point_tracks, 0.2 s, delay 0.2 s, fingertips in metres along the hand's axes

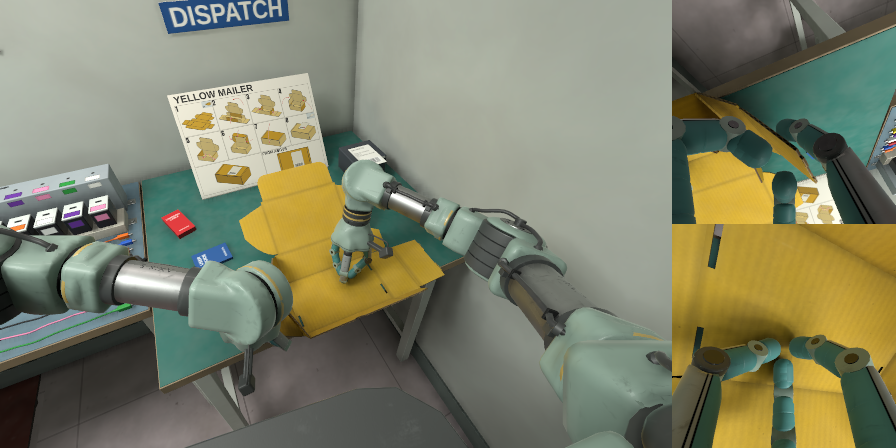R 24 117 761, -13 85 51, -95 4 -30, 11, tips 0 -12 146, 12 7 147, -12 6 146. L -153 187 583, -23 41 88, -82 40 -41, 10, tips 0 1 147, 17 -9 108, -17 -9 108. Base. Head -18 44. Camera 1431, 0 -72 -69
0: (352.9, 230.1, 0.699)
1: (351.1, 272.2, 0.765)
2: (338.9, 273.4, 0.756)
3 thumb: (0.000, -0.012, 0.146)
4 index: (0.012, 0.007, 0.147)
5 middle: (-0.012, 0.006, 0.146)
10: (250.1, 316.1, 0.477)
11: (242.1, 331.4, 0.577)
12: (257.6, 322.4, 0.589)
13 thumb: (0.000, 0.001, 0.147)
14 index: (0.017, -0.009, 0.108)
15 middle: (-0.017, -0.009, 0.108)
base: (0.000, 0.000, 0.000)
head: (-0.310, 0.764)

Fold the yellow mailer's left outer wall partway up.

0: (353.3, 234.6, 0.706)
1: (353.6, 276.1, 0.773)
2: (337.1, 277.5, 0.761)
3 thumb: (0.000, -0.027, 0.152)
5 middle: (-0.013, 0.007, 0.146)
10: (312.3, 274.9, 0.479)
11: (293.5, 297.4, 0.578)
12: (307.8, 289.2, 0.591)
13 thumb: (0.000, -0.001, 0.146)
